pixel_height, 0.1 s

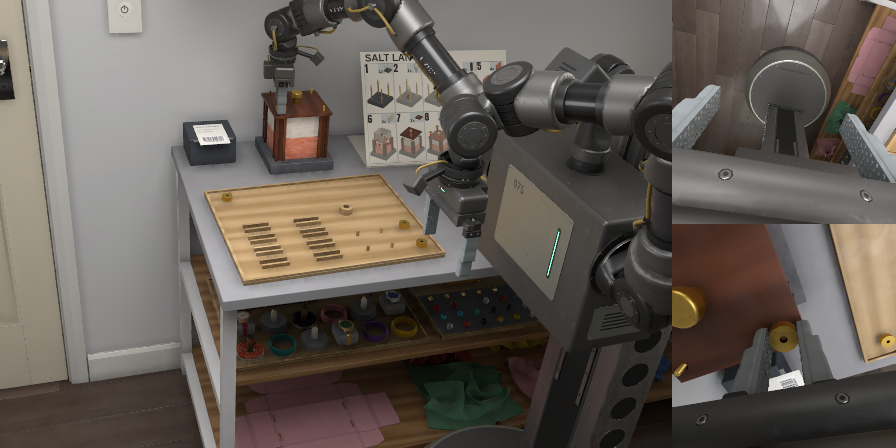R -73 805 1861, 0 100 0, 16 0 -99, 24. L 226 675 1061, 0 100 0, -33 0 94, 110. Base. Camera 982, 4 52 85, 100 -8 0

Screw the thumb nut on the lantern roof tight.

R280106176500560500489 L445246307 B500500500
